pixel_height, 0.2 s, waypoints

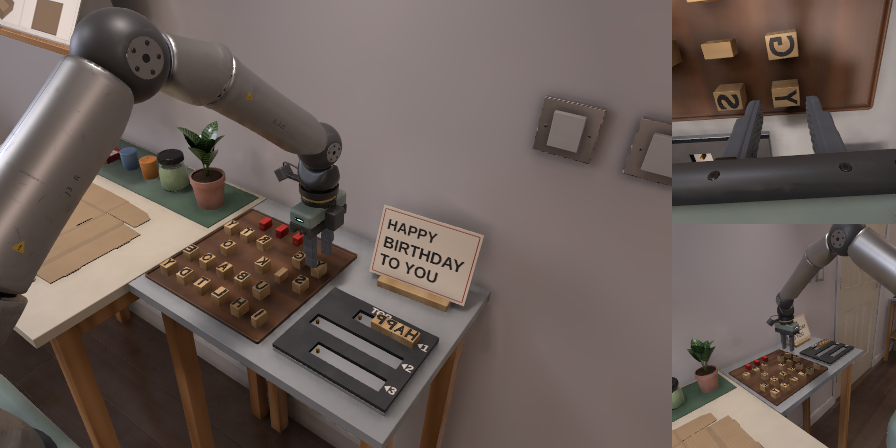R -22 590 779, 0 100 -1, 57 0 82, 38. Base. Camera 645, 1 56 83, 100 -2 0

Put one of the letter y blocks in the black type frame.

R317254050501502500500 B500500500
